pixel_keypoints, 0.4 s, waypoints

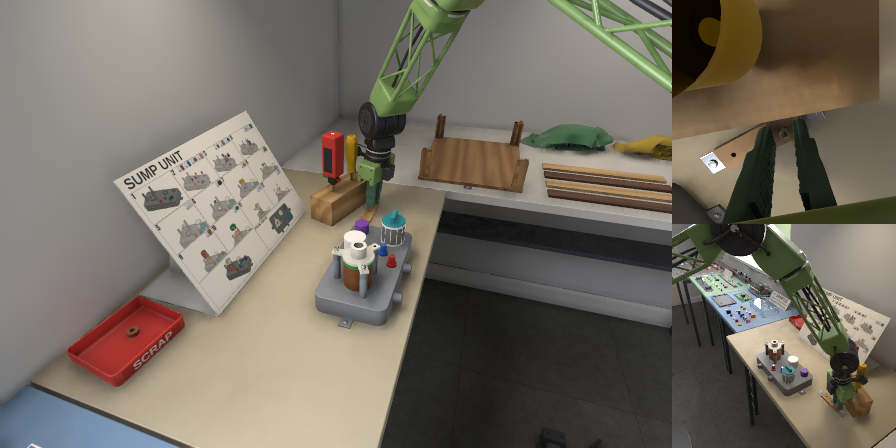R 100 -53 1079, -4 82 57, 57 -45 69, 19. Camera 546, -2 -85 -53

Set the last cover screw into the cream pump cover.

R540414503532477503539468503
